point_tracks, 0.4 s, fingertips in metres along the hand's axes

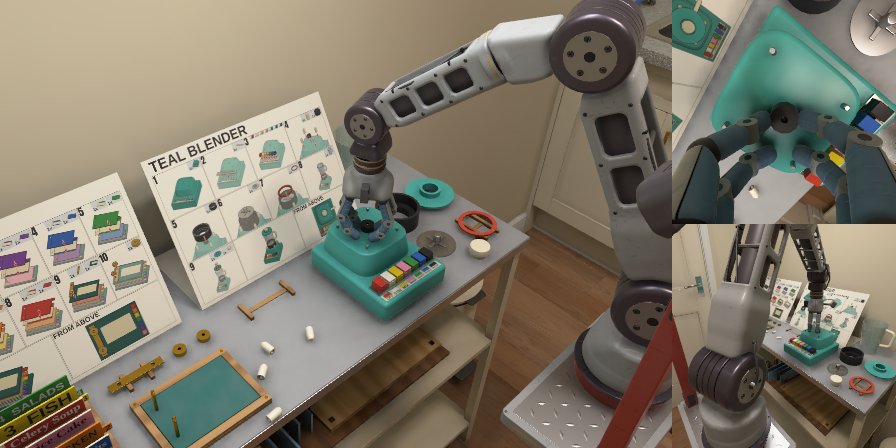R 58 9 1266, -1 76 65, 98 13 -13, 22, tips 19 -18 147, 18 20 147, -18 15 145, -18 -15 145. Base. Camera 924, 2 -77 -63
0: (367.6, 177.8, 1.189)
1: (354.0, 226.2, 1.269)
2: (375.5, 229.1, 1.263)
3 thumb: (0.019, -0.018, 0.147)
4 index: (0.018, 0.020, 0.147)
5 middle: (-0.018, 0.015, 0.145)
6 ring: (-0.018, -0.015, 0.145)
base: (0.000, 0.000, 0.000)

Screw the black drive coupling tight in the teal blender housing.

0: (367.1, 177.6, 1.189)
1: (352.7, 225.5, 1.271)
2: (376.0, 229.4, 1.263)
3 thumb: (0.019, -0.020, 0.147)
4 index: (0.018, 0.021, 0.147)
5 middle: (-0.018, 0.014, 0.144)
6 ring: (-0.018, -0.014, 0.145)
